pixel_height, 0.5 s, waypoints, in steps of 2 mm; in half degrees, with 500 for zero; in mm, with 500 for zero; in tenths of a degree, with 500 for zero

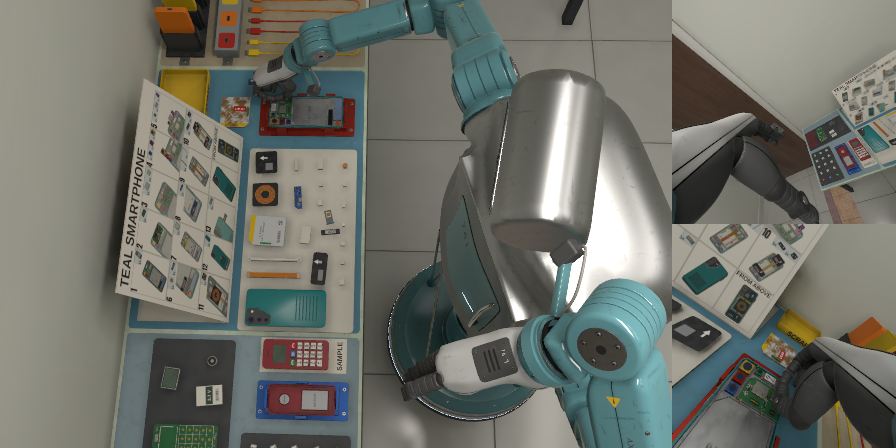R -190 1447 778, -1 99 -12, -99 0 11, 0, tips 18 40 106, 20 50 108, 6 43 72. L 111 813 100, 0 100 0, 97 0 24, 96, tips 15 12 123, 21 -106 124, 4 -106 125. Base. Camera 2296, -3 95 32, 100 4 0

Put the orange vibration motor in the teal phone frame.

R274094431t503520486i504482486m500500494 L462369742
